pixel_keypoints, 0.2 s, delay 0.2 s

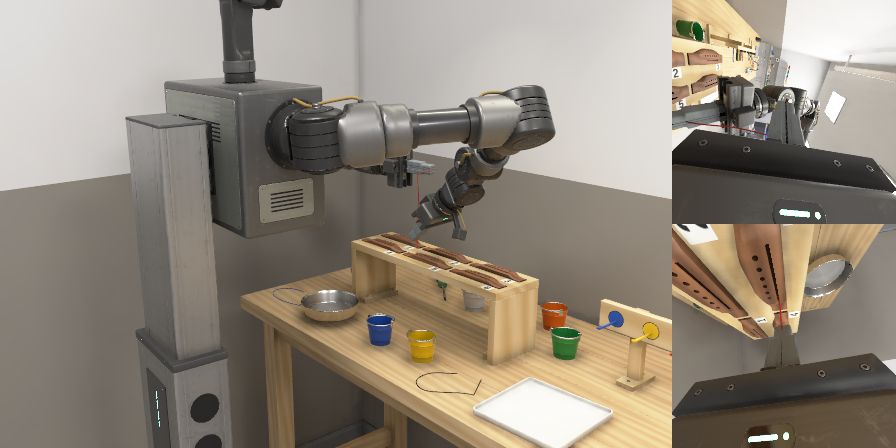R 192 26 1775, -46 55 70, -75 19 -64, 0. L 225 -133 1773, 67 18 -72, -2 -96 -26, 0. Base. Camera 726, -2 -96 -27

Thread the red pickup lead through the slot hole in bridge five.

R605491504580530504575533504 L555425504591431505591439503 B500500500
